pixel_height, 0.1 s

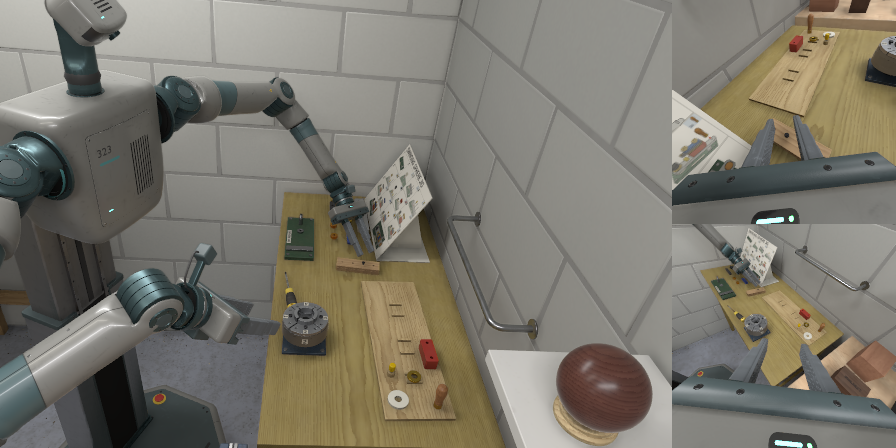R -86 648 668, 49 64 59, 77 0 -64, 60. L 178 967 1340, 43 62 -65, -83 -2 -56, 35. Camera 1043, 5 54 84, 100 -8 0

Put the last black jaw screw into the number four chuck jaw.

R258317395500500500500 L364252064500503498500
